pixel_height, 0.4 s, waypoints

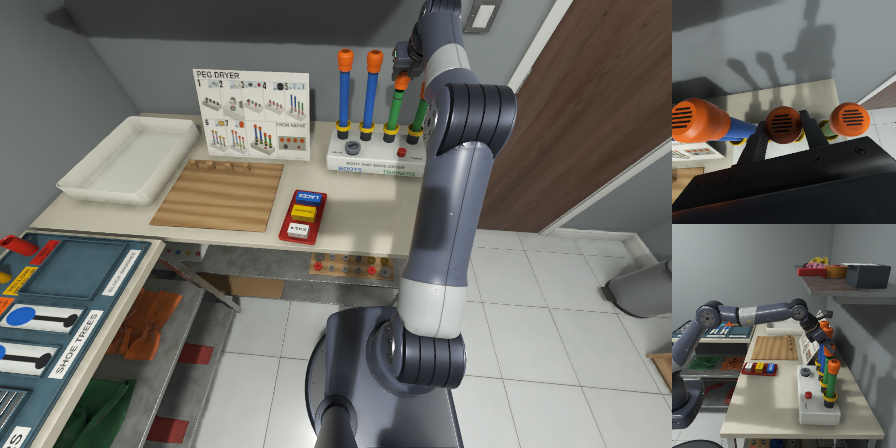R 206 335 772, -4 77 64, 100 0 7, 46. Base. Head 0 56. Camera 643, 0 83 56, 100 0 0

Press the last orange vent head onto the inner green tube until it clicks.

R403074309500500500490 B500500500
